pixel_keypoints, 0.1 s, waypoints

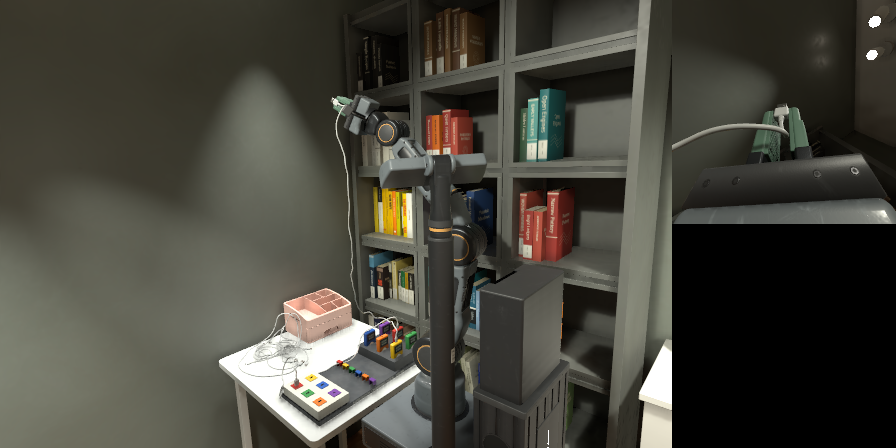R 17 -344 1098, -71 -55 44, 34 -82 -46, 15. Base. Camera 762, -6 -98 -18

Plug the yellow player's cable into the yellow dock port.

R545332494516303492520292494 B500500500
